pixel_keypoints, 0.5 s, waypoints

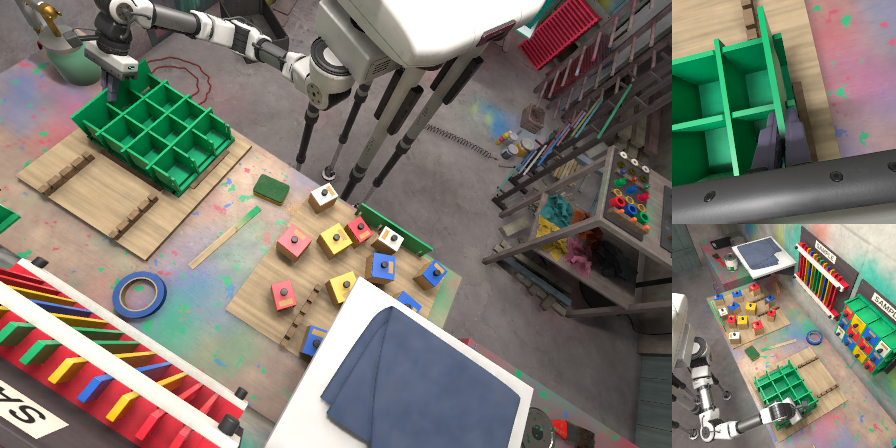R -605 -344 818, -47 70 54, -83 -55 -1, 5. Base. Camera 1753, 22 -35 -91

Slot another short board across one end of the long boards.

R278241506281315503268303503 B500500499
